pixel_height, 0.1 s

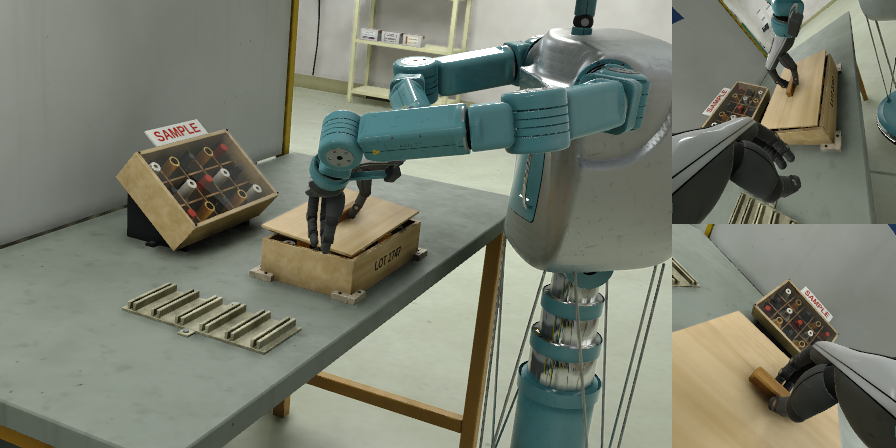R 60 515 1718, -9 99 9, -88 -12 45, 13, tips 15 34 124, 23 62 125, 6 63 125. L 17 496 1459, 0 100 0, 29 0 -96, 19, tips 15 -30 124, 24 -64 126, 6 -64 125. Base. Camera 628, 2 30 95, 100 -8 0

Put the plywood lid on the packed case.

R346210112500500500487t502521492i499489496m500492496 L322241133500500500501t500500500i500500500m500500500 B500500500
